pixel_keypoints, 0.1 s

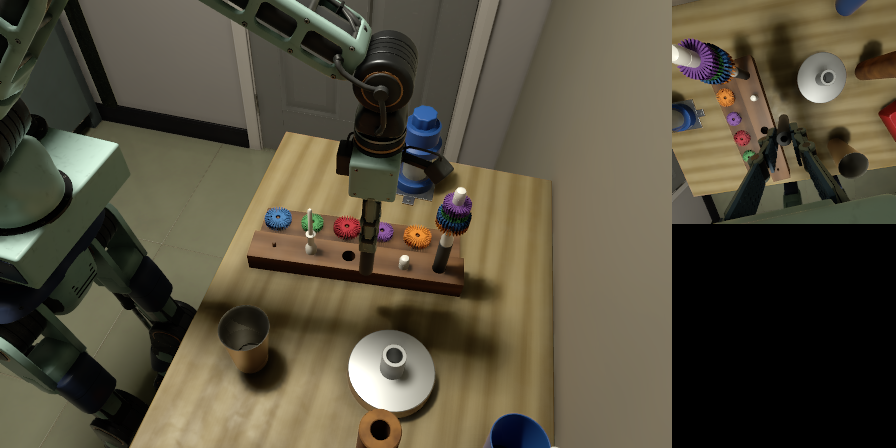R 51 13 777, -1 64 77, -17 76 -63, 22. Base. Camera 808, 1 -64 -77

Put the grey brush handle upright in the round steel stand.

R553458437546530442545558448 B500500500
